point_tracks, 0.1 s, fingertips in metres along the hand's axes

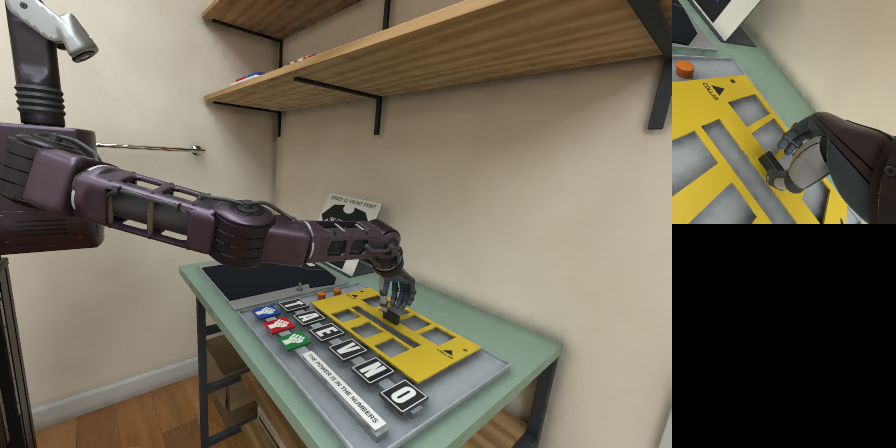R 125 187 735, -6 98 20, 63 -12 77, 30, tips 13 18 104, 18 61 105, 3 60 105, -10 61 102, -23 63 92. Camera 1186, 6 -98 -21
0: (394.2, 254.3, 0.711)
1: (383.4, 307.5, 0.716)
2: (394.2, 300.7, 0.754)
3 thumb: (0.013, 0.018, 0.104)
4 index: (0.018, 0.061, 0.105)
5 middle: (0.003, 0.060, 0.105)
6 ring: (-0.010, 0.061, 0.102)
7 little: (-0.023, 0.063, 0.092)

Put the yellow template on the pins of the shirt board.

0: (394.0, 255.8, 0.710)
1: (383.2, 309.0, 0.715)
2: (394.1, 302.1, 0.754)
5 middle: (0.003, 0.061, 0.105)
